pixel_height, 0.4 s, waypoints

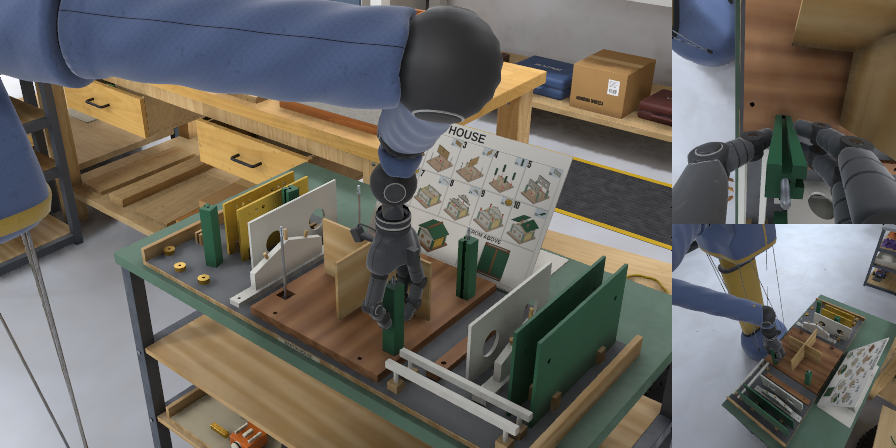R 76 858 1211, 0 100 3, 65 -2 76, 21, tips 0 -23 175, 15 21 178, -15 21 177. Base. Camera 968, -1 49 87, 100 3 0

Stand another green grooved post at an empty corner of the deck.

R392315108500500500485t500529486i500476490m500478490 B500500500
